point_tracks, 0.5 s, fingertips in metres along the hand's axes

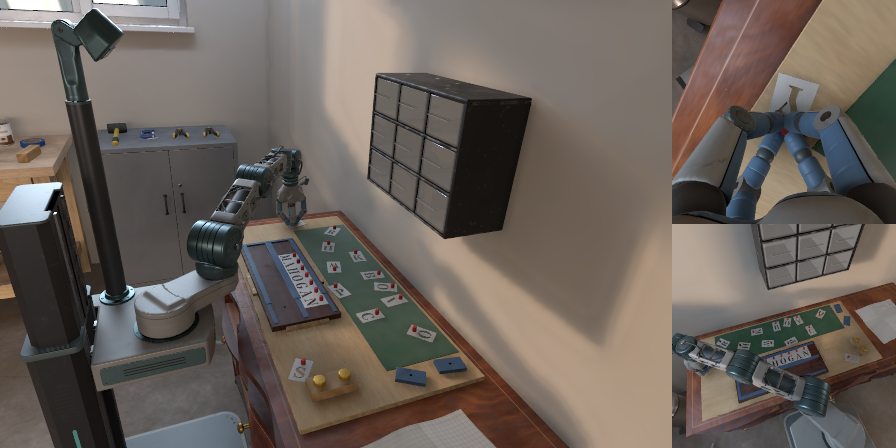R -173 -13 1732, -2 87 49, 19 48 -86, 7, tips 0 -12 157, 13 0 157, 0 14 158, -14 0 158. Base. Camera 775, 4 -90 -43
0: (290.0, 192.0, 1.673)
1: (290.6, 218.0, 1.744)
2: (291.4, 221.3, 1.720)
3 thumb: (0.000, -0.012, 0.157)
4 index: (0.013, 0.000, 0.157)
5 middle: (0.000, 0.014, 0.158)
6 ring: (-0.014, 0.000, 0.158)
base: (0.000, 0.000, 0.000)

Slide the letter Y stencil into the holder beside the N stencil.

0: (290.2, 187.8, 1.663)
1: (291.0, 214.6, 1.731)
2: (291.5, 217.0, 1.714)
3 thumb: (0.000, -0.005, 0.154)
4 index: (0.004, 0.000, 0.152)
5 middle: (0.000, 0.003, 0.153)
6 ring: (-0.003, 0.000, 0.152)
